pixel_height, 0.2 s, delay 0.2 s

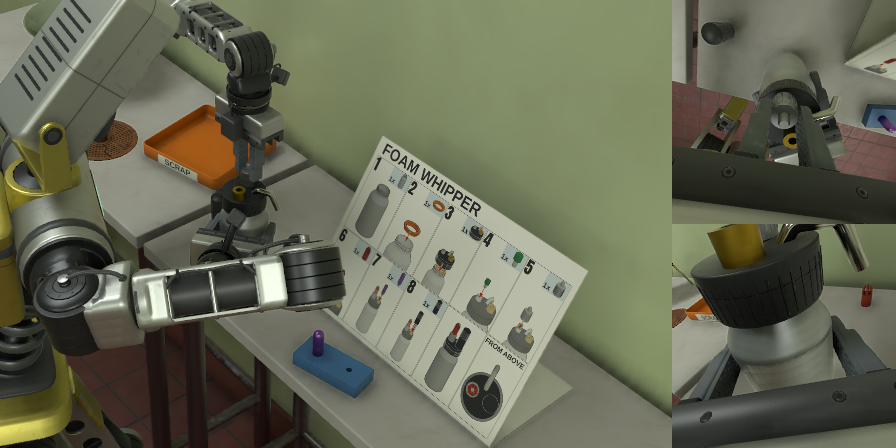R -93 1155 1450, 21 19 96, 98 0 -21, 78. L -87 1049 1465, 0 100 0, 70 0 -72, 24. Base. Camera 1262, 3 62 78, 100 -5 0

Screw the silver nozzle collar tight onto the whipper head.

R244225108500500500492 L248167213500595500492 B500500500
